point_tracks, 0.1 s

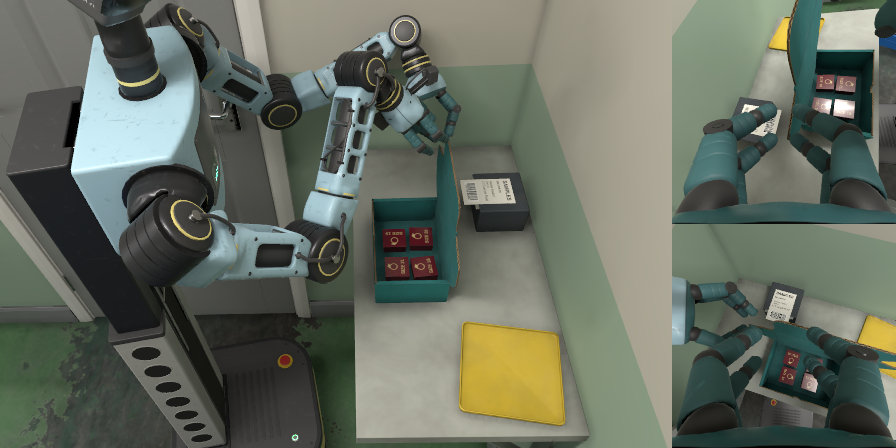R 178 -174 1093, 62 35 70, 29 73 -62, 45, tips 19 -30 131, 19 31 131, -19 30 132, -19 -34 132. L 222 -191 1211, 35 93 9, -94 35 7, 15, tips 19 16 130, 19 -15 129, -19 -15 129, -19 14 129. Base. Camera 1051, -5 -63 -77
0: (393.6, 101.1, 1.009)
1: (421.3, 121.6, 1.113)
2: (434.8, 143.3, 1.073)
3: (0.019, -0.030, 0.131)
4: (0.019, 0.031, 0.131)
5: (-0.019, 0.030, 0.132)
6: (-0.019, -0.034, 0.132)
10: (420.9, 79.0, 1.201)
11: (432.2, 136.0, 1.212)
12: (447.8, 130.1, 1.210)
13: (0.019, 0.016, 0.130)
14: (0.019, -0.015, 0.129)
15: (-0.019, -0.015, 0.129)
16: (-0.019, 0.014, 0.129)
base: (0.000, 0.000, 0.000)

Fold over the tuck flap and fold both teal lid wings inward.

0: (394.0, 99.7, 1.006)
1: (422.7, 121.4, 1.108)
2: (434.6, 140.1, 1.073)
3: (0.019, -0.025, 0.131)
4: (0.019, 0.026, 0.131)
5: (-0.019, 0.024, 0.132)
6: (-0.019, -0.029, 0.132)
10: (420.9, 78.9, 1.201)
11: (430.1, 136.8, 1.213)
12: (450.4, 129.1, 1.209)
13: (0.019, 0.021, 0.131)
14: (0.019, -0.021, 0.131)
15: (-0.019, -0.021, 0.131)
16: (-0.019, 0.022, 0.132)
